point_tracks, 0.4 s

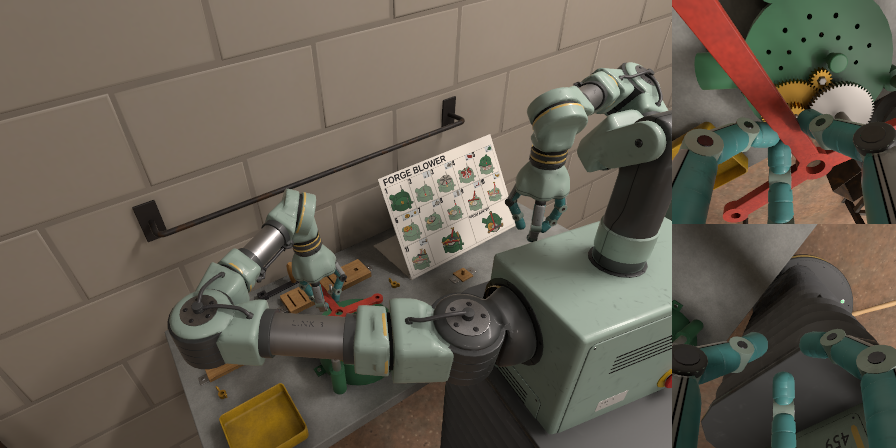R 393 9 867, 10 80 59, 64 40 -65, 29, tips 0 -23 146, 20 11 146, -20 11 146. L -21 169 949, 23 81 54, 84 -44 30, 12, tips 0 20 147, 7 -9 143, -8 -9 143. Base. Camera 876, -10 -80 -59
0: (542.5, 175.4, 0.796)
1: (519.9, 222.3, 0.883)
2: (543.0, 232.5, 0.851)
3: (0.000, -0.023, 0.146)
4: (0.020, 0.011, 0.146)
5: (-0.020, 0.011, 0.146)
10: (311.1, 258.2, 0.885)
11: (331.6, 296.6, 0.954)
12: (319.0, 304.0, 0.944)
13: (0.000, 0.020, 0.147)
14: (0.007, -0.009, 0.143)
15: (-0.008, -0.009, 0.143)
base: (0.000, 0.000, 0.000)

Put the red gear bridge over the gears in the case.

0: (542.5, 175.4, 0.796)
1: (519.9, 222.4, 0.883)
2: (542.9, 232.5, 0.851)
10: (338.6, 259.2, 0.879)
11: (355.9, 299.0, 0.946)
12: (348.3, 303.7, 0.940)
13: (0.000, 0.006, 0.141)
14: (0.004, -0.002, 0.141)
15: (-0.004, -0.002, 0.139)
